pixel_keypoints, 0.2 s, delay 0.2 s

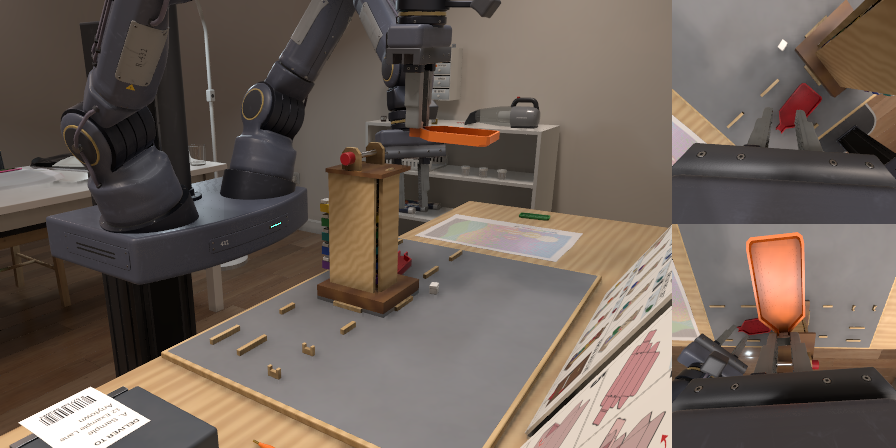R 113 -147 744, 0 94 33, -52 28 -81, 16. L 130 -39 925, 5 100 8, -99 5 -12, 29. Base. Camera 354, -1 -96 -28

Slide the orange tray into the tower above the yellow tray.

R518202574520330553513331571 L580371485564476493593477478 B500500500
